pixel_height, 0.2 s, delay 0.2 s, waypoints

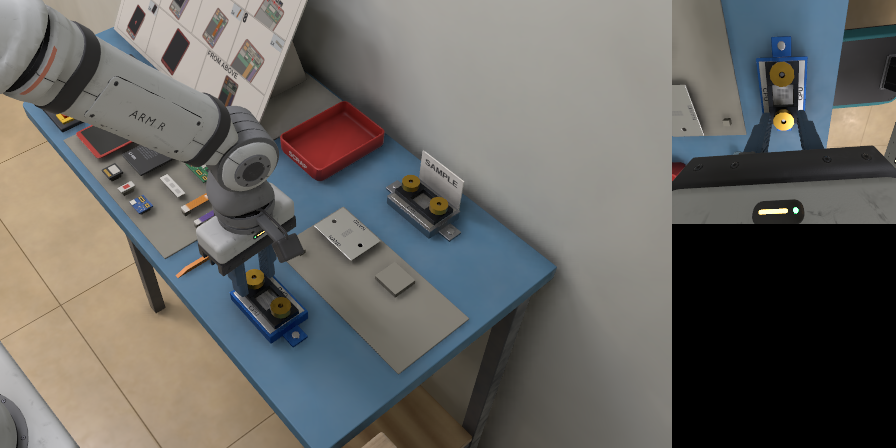R -104 750 550, -1 100 0, -73 0 -68, 33. Camera 792, 0 76 65, 100 0 0

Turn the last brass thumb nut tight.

R253275043500396499500
